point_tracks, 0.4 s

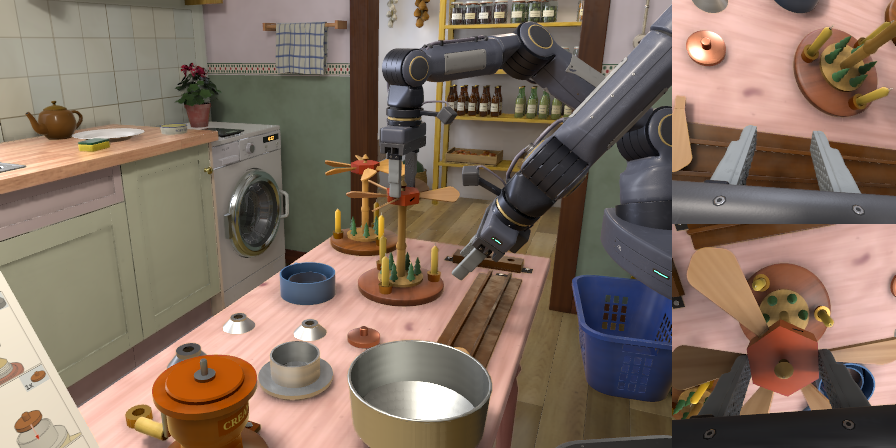R 130 -72 1087, 1 95 31, -50 28 -82, 59. L 216 63 935, -41 63 66, 40 -52 75, 48. Base. Camera 482, -1 -95 -31
0: (403.5, 123.8, 1.049)
1: (409.8, 181.4, 1.119)
2: (393.3, 190.5, 1.054)
10: (508.1, 214.6, 0.856)
11: (468.5, 249.4, 0.960)
12: (459.2, 272.5, 0.909)
base: (0.000, 0.000, 0.000)

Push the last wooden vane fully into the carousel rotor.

0: (403.6, 123.8, 1.048)
1: (400.2, 181.3, 1.120)
2: (403.3, 190.4, 1.054)
10: (510.3, 264.4, 0.819)
11: (463.2, 305.5, 0.908)
12: (456.2, 326.7, 0.849)
